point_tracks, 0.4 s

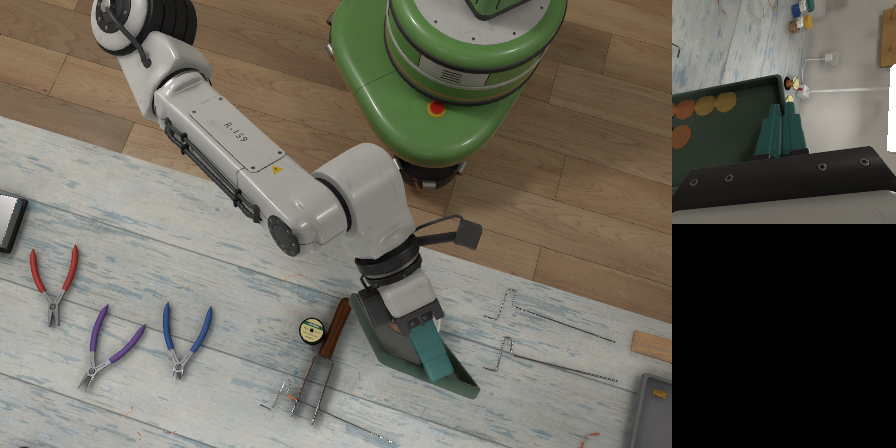R 112 157 740, 40 87 29, 15 25 -96, 5. Camera 1007, 0 -26 -96
0: (394.7, 272.1, 0.705)
1: (431.7, 357.9, 0.752)
2: (438.3, 367.9, 0.728)

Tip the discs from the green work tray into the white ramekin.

0: (444.4, 308.3, 0.681)
1: (457.8, 385.9, 0.748)
2: (465.5, 397.4, 0.731)
